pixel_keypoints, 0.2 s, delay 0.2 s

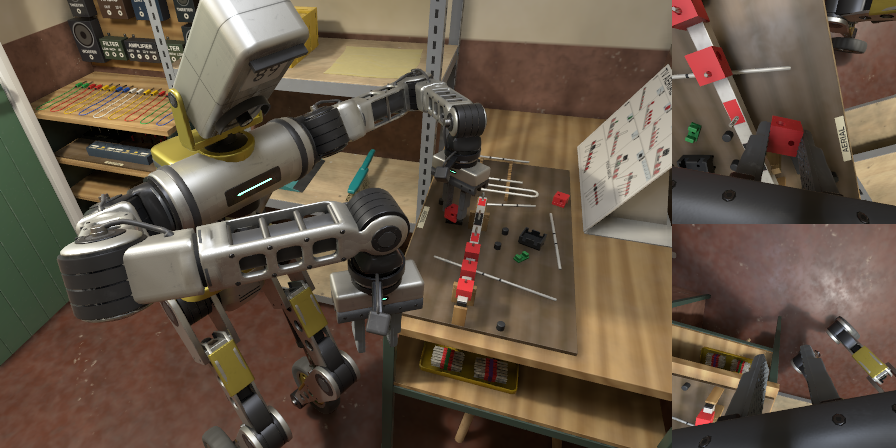R 56 161 661, 5 79 61, -98 15 -11, 35. L 257 -32 1020, 5 79 61, -64 -45 63, 29. Base. Camera 1547, -5 -79 -61

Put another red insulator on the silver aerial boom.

R539578500 L637406472628472474632488473 B500500500
